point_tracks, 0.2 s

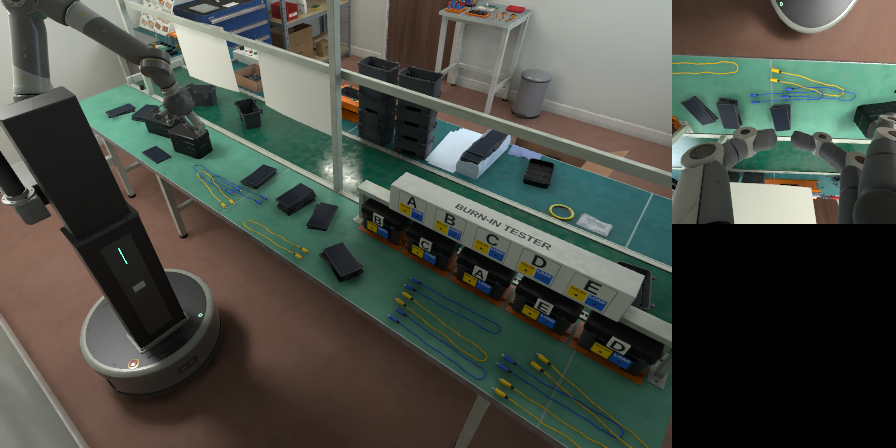R -517 -342 1528, 19 59 79, -75 -43 51, 16, tips 0 -21 158, 30 122 160, 0 19 160, -30 122 160. Base. Camera 1868, -3 -74 -68
0: (178.7, 103.6, 1.434)
1: (197.4, 131.8, 1.519)
2: (191.8, 128.6, 1.537)
3: (0.000, -0.021, 0.158)
4: (0.030, 0.122, 0.160)
5: (0.000, 0.019, 0.160)
6: (-0.030, 0.122, 0.160)
base: (0.000, 0.000, 0.000)

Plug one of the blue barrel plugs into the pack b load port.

0: (180.3, 108.7, 1.447)
1: (198.7, 136.3, 1.532)
2: (193.1, 133.2, 1.550)
4: (0.030, 0.126, 0.156)
5: (0.000, 0.019, 0.161)
6: (-0.030, 0.126, 0.156)
